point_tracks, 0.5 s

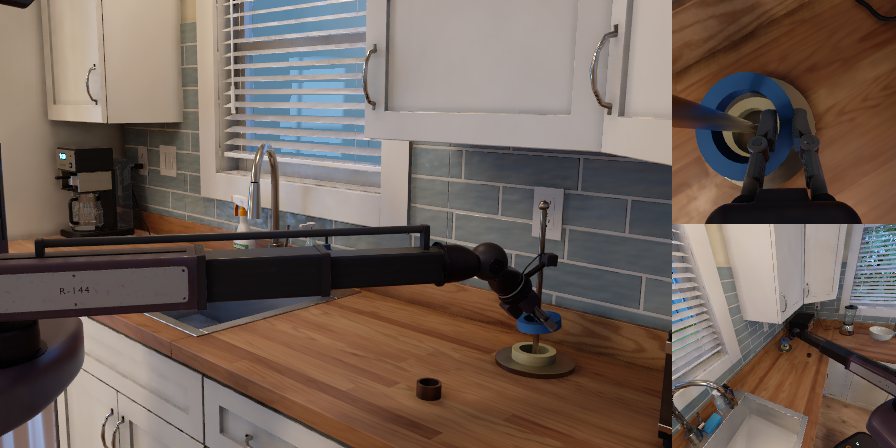R 422 199 1369, 68 65 33, 29 18 -94, 12. Camera 531, 1 -98 -17
0: (510.9, 285.2, 1.330)
1: (542.3, 320.3, 1.384)
2: (551.5, 325.3, 1.354)

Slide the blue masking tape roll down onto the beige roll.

0: (509.1, 301.0, 1.335)
1: (542.9, 335.5, 1.384)
2: (548.6, 338.8, 1.365)
